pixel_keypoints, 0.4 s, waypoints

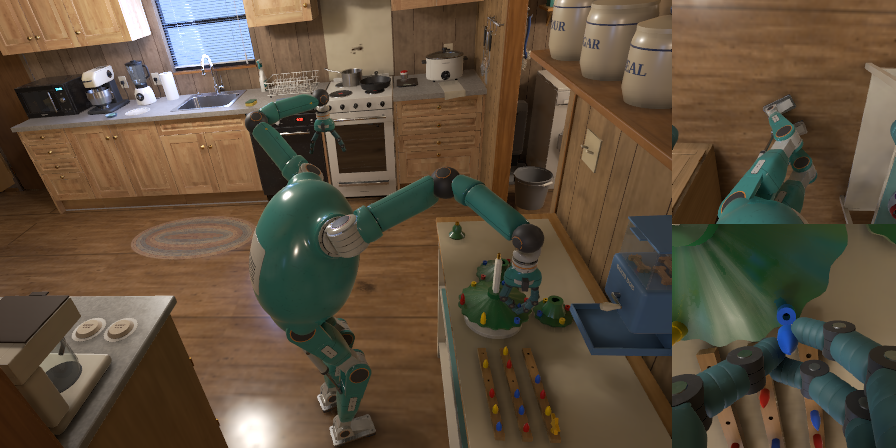R 501 229 1176, 13 83 54, 97 0 -24, 0, tips 0 -8 144, 12 13 147, -12 -2 142. L -38 -338 1941, 11 84 53, 98 -2 -18, 126, tips 0 75 145, 12 -74 147, -12 -74 147. Base. Camera 1000, -12 -84 -53

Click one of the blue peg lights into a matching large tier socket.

R684587512675634513683634513t500520489i500474487m500491494 L487349500
